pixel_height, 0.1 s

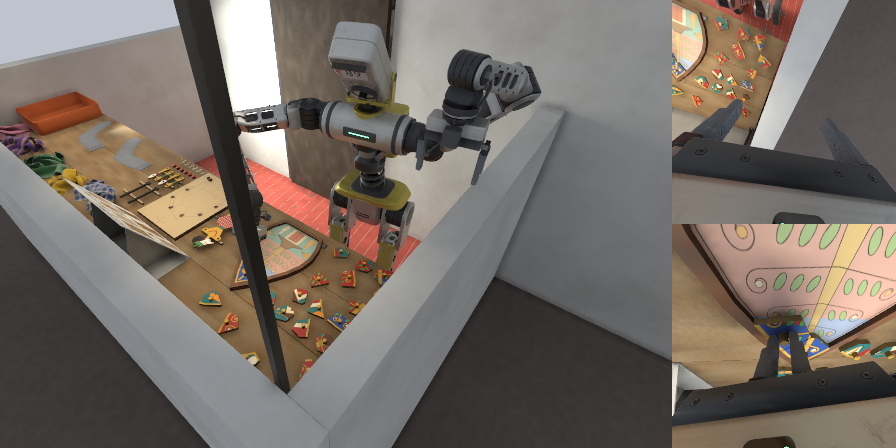R -323 920 881, -14 90 -40, 94 0 -33, 16. L 235 421 654, 0 100 0, 87 0 -49, 110. Base. Camera 960, -1 66 75, 100 1 0

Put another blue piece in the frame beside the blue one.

R247255039500500500518 B500500500
